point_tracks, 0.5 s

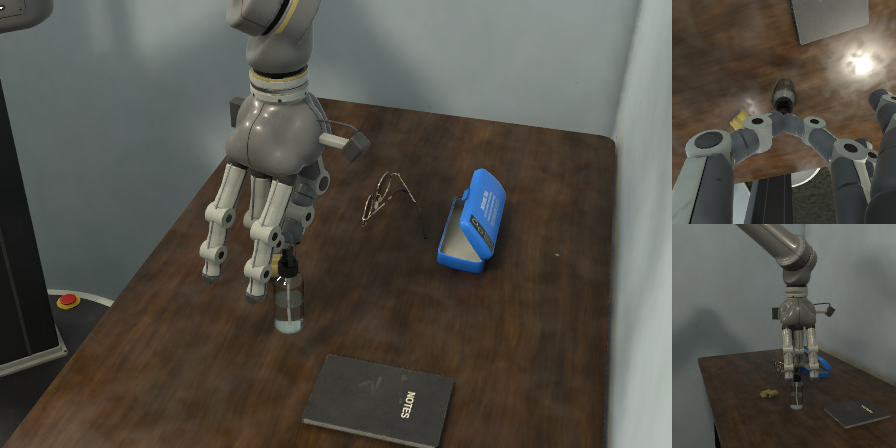R -56 11 1009, 1 83 56, -56 47 -68, 0, tips 0 -10 172, 30 95 176, 0 6 172, -30 95 176. Camera 1444, 1 -83 -56
0: (281.3, 139.3, 0.942)
1: (291.1, 228.5, 1.016)
2: (280.5, 236.9, 1.002)
3: (0.000, -0.010, 0.172)
4: (0.030, 0.095, 0.176)
5: (0.000, 0.006, 0.172)
6: (-0.030, 0.095, 0.176)

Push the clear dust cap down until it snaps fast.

0: (284.7, 143.3, 0.942)
1: (293.6, 231.9, 1.016)
2: (283.0, 240.4, 1.003)
3: (0.000, 0.010, 0.163)
4: (0.030, 0.096, 0.176)
5: (0.000, -0.026, 0.156)
